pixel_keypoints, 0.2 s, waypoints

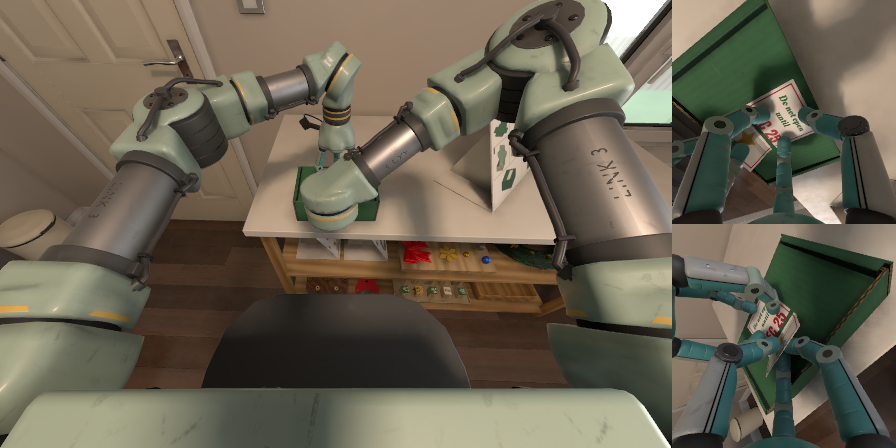R -1 -86 566, 3 -21 98, -3 98 21, 4, tips 0 -13 146, 7 3 146, -8 4 146. L 2 -140 609, 0 60 80, 0 -80 60, 37, tips 0 27 147, 23 -13 147, -23 -13 147. Base. Head 0 52. Camera 487, 0 -62 -79

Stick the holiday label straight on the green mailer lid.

R497453500499434496498461504t500488500i515509500m487508500 L500364509500416502500433510t500499500i500500500m500500500 B500500500 E500500
